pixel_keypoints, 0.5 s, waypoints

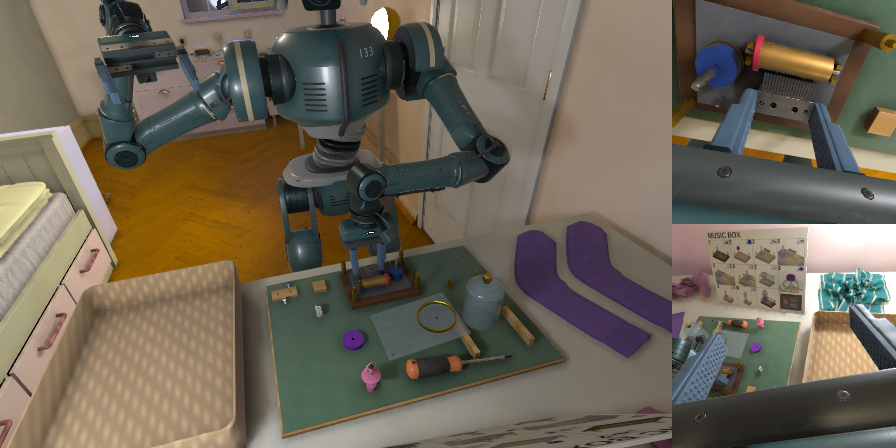R -288 -218 597, 49 76 -43, -85 32 -41, 110. L 72 94 831, 7 84 54, -97 18 -16, 47. Base. Camera 590, -7 -84 -55

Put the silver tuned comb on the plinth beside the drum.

R301234500 L530495501513568500548557503 B500500500
